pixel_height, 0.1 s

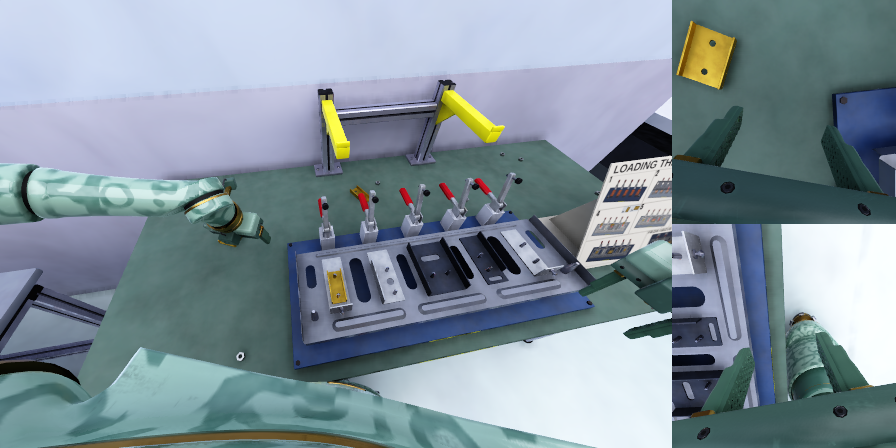R 454 377 116, 0 100 -1, 36 -1 -93, 62. L -226 491 340, 5 96 28, 99 0 -15, 78. Base. Head 10 52. Camera 591, 0 79 62, 100 0 0

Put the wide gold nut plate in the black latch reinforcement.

R611309214500500500500 L237231085503507499500 B500500500
